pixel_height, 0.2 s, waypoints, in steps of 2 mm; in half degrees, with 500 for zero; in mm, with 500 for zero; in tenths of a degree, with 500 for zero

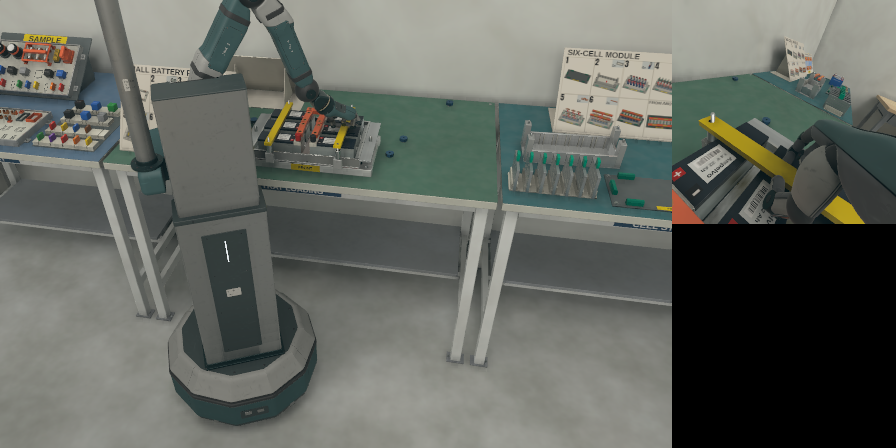R 19 998 1758, 2 93 37, 100 -1 -5, 11, tips 19 28 107, 18 63 108, 6 45 63. Base. Camera 1947, -1 63 78, 100 1 0

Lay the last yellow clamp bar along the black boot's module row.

R344129473500500500489t499503498i502492496m500500500 B500500500
